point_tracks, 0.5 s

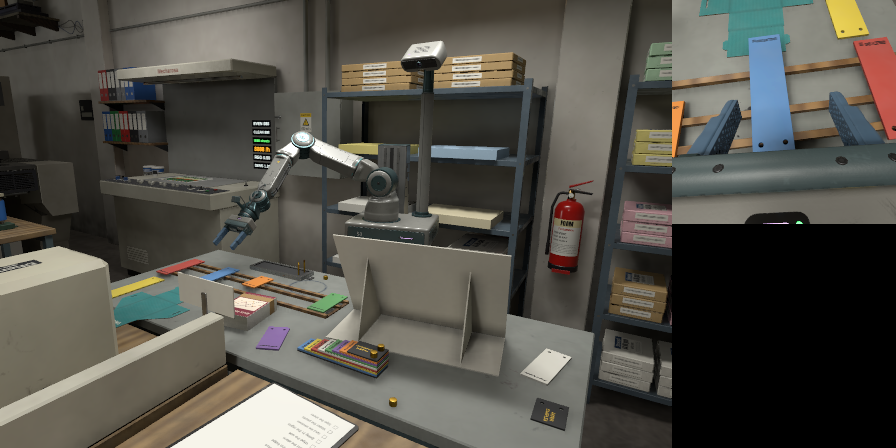R -403 72 1587, -48 72 -50, -81 -14 57, 83. Base. Camera 539, 1 -97 -23
0: (243.4, 219.2, 1.647)
1: (233.6, 245.3, 1.557)
2: (214.7, 240.4, 1.616)
base: (0.000, 0.000, 0.000)

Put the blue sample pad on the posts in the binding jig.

0: (242.2, 223.9, 1.646)
1: (233.7, 249.3, 1.553)
2: (213.2, 244.7, 1.605)
